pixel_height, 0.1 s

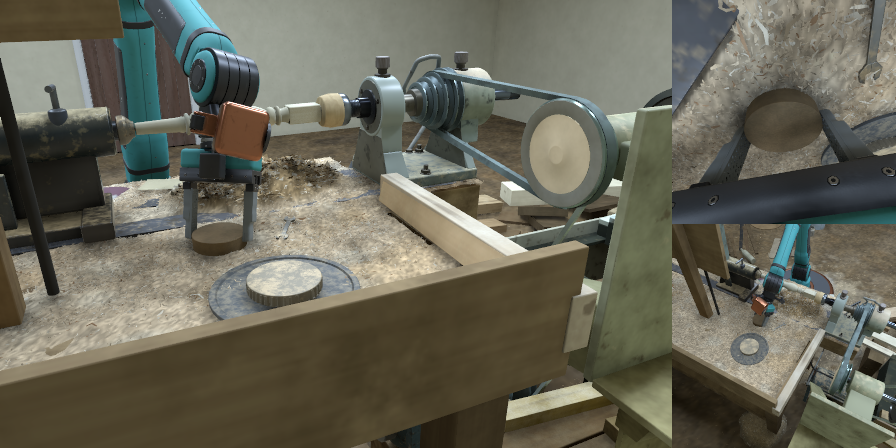R -180 307 714, -6 93 -35, 99 0 -17, 78. Camera 326, -1 38 92, 100 2 0

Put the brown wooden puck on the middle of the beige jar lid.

R219226028500498500490
